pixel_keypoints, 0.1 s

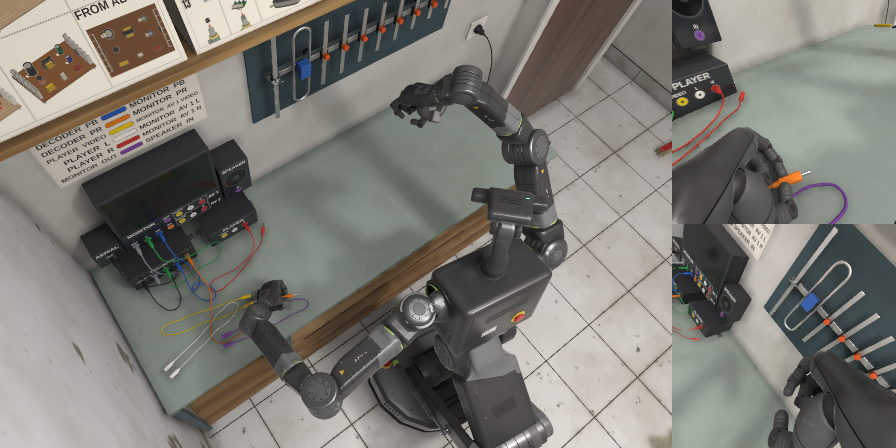R 190 -275 1355, -6 44 89, -83 -52 20, 8, tips 18 31 106, 18 64 108, 7 43 74, -10 40 66, -22 39 60. L -158 236 1653, 43 31 85, 21 88 -42, 0, tips 18 -34 106, 19 -55 108, 6 -44 66, -10 -40 59, -21 -40 54. Base. Camera 1604, 6 -44 -89

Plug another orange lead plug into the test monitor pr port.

R579300500575350499564340500t500500500i500500500m500500500r500500500l500500500 L429593488449608489448599489t500496499i501505498m500500498r500499498l500499498 B500500500
